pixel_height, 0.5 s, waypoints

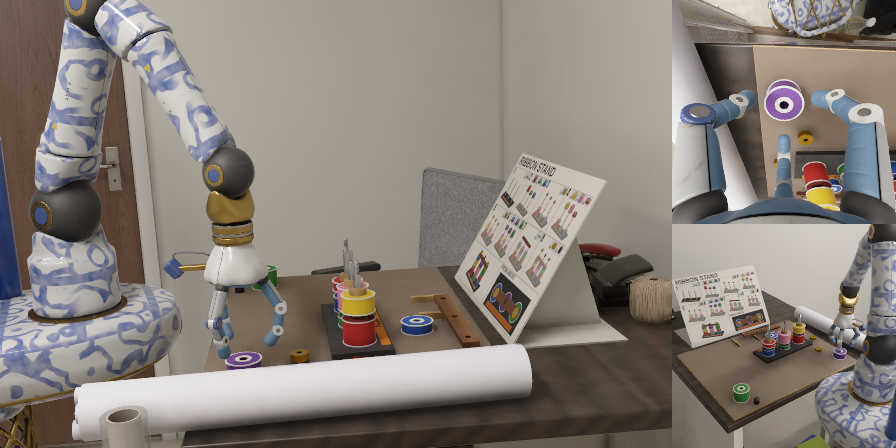R -162 381 1057, -1 100 1, 43 0 90, 70, tips 0 -43 147, 37 21 146, -37 21 146. Base. Camera 449, -1 20 98, 100 5 0

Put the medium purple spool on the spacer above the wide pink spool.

R241345057500501499499t500501500i499499500m501500500 B500500500
